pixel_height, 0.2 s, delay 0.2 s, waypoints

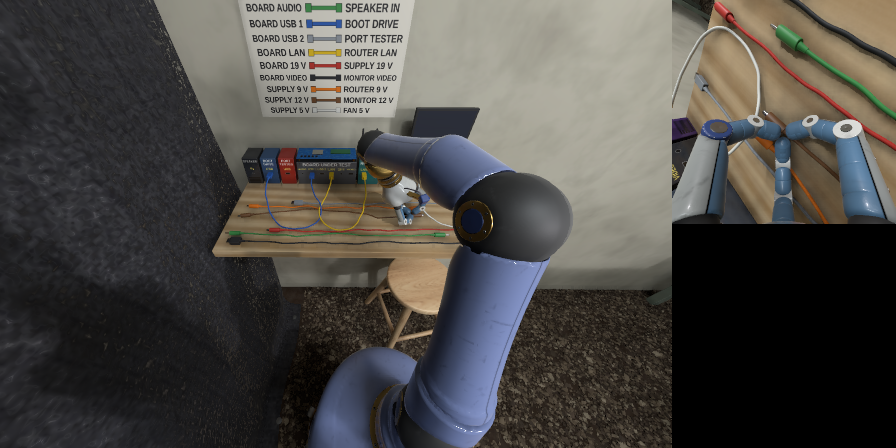R 221 434 488, 55 84 5, -83 55 -5, 8, tips 0 -13 131, 10 5 133, -11 5 133. Base. Head 0 44. Camera 440, 0 69 72, 100 0 0

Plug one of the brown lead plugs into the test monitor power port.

R412215002499500500496t500499501i498499499m506498499 B500500500
